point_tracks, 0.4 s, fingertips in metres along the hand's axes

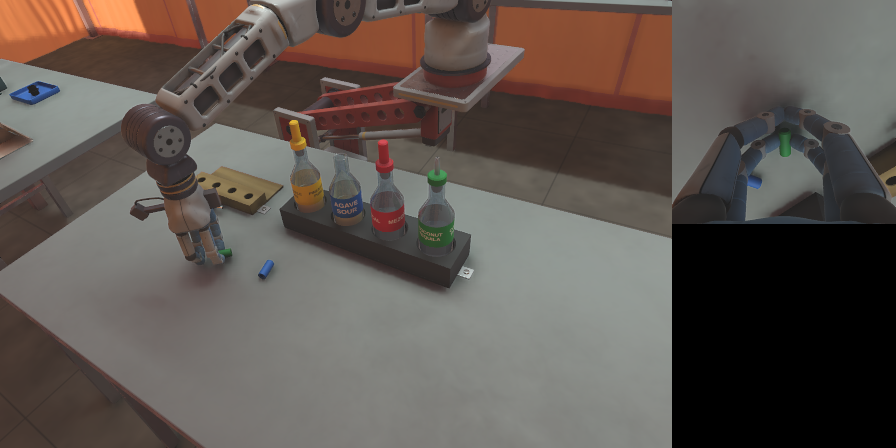R -232 55 835, 13 74 66, -18 -63 75, 0, tips 18 -5 146, 18 6 146, -18 13 146, -18 -12 146. Base. Camera 582, -13 -74 -66
0: (185.8, 202.4, 0.757)
1: (208.0, 256.9, 0.828)
2: (208.3, 249.5, 0.843)
3 thumb: (0.018, -0.005, 0.146)
4 index: (0.018, 0.006, 0.146)
5 middle: (-0.018, 0.013, 0.146)
6 ring: (-0.018, -0.012, 0.146)
base: (0.000, 0.000, 0.000)

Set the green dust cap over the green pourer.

0: (180.0, 190.4, 0.741)
1: (203.2, 247.1, 0.812)
2: (203.6, 239.7, 0.827)
3 thumb: (0.018, 0.007, 0.140)
4 index: (0.018, -0.012, 0.136)
5 middle: (-0.018, -0.007, 0.137)
6 ring: (-0.018, 0.008, 0.137)
